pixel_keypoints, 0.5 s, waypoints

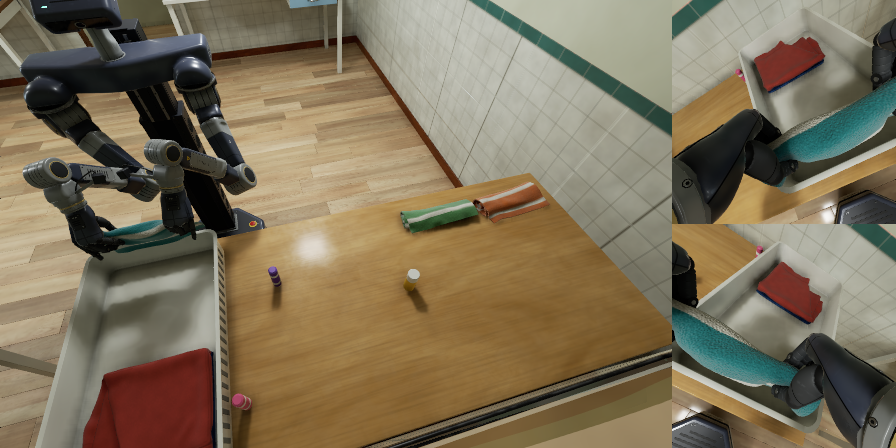R -636 52 873, 14 40 90, 26 86 -43, 8, tips 14 26 125, 21 49 125, 3 49 125, -13 48 122, -28 88 110. L -473 15 897, -20 48 85, -26 -86 43, 8, tips 18 -26 124, 20 -50 126, 2 -48 126, -13 -47 122, -28 -88 110. Base. Camera 1733, -1 -59 -80

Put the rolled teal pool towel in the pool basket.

R247501500284521498284530502t504536486i497480491m501491495r500499500l500501500 L333474500344502498344510503t501466487i499519491m503510495r500500500l500499500 B500464500
